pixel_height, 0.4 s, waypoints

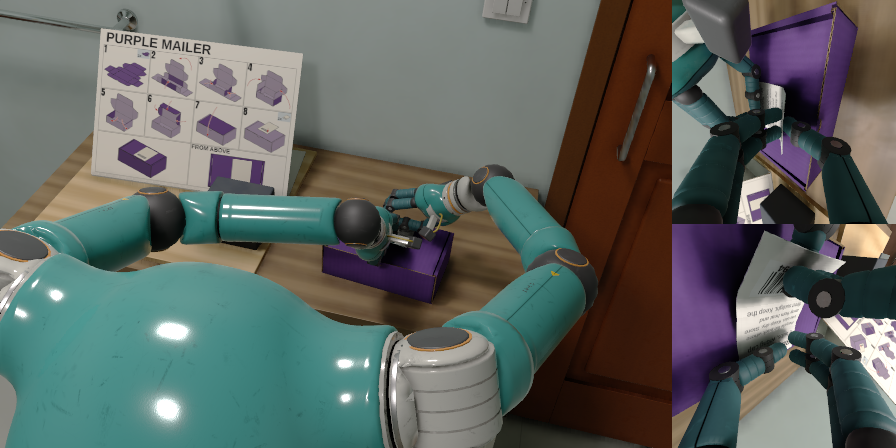R 143 910 1099, -61 67 42, -72 -69 7, 1, tips 0 -6 141, 12 13 146, -12 13 146. L 120 899 1021, 26 72 64, -27 69 -67, 0, tips 0 5 146, 12 -9 146, -12 -9 146. Base. Camera 995, 2 64 76, 100 -4 0

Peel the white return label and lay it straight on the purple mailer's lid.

R391222077499500500518t500481507i500500499 L384239098500500500500t500495498i500504499m500504498 B500500500
